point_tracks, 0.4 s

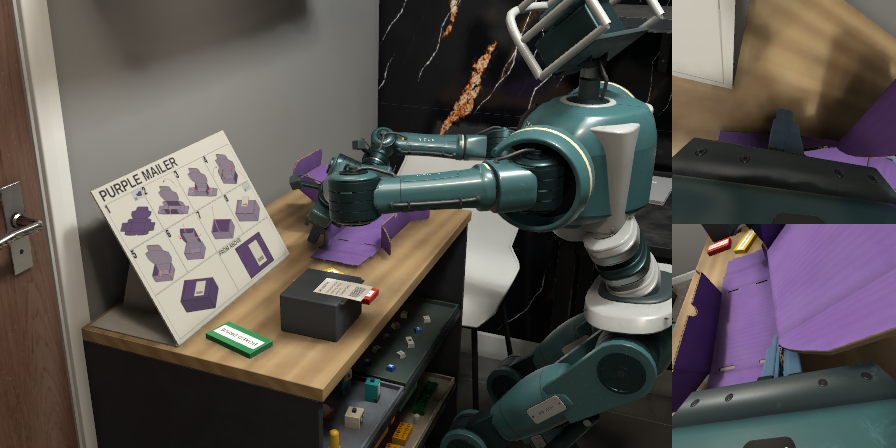R 54 -36 1933, -31 82 -47, -91 -11 41, 3. L -49 29 1771, -33 65 69, 41 -56 72, 0. Base. Camera 1489, -1 -93 -37
0: (371.7, 168.8, 1.989)
1: (361.5, 208.6, 1.928)
2: (352.9, 207.7, 1.937)
10: (330.1, 199.8, 1.688)
11: (314.6, 233.5, 1.778)
12: (310.8, 238.7, 1.763)
base: (0.000, 0.000, 0.000)

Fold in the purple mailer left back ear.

0: (371.8, 169.9, 1.990)
1: (360.9, 209.6, 1.929)
2: (353.3, 208.7, 1.937)
10: (348.4, 199.4, 1.678)
11: (335.9, 235.4, 1.767)
12: (332.3, 240.7, 1.752)
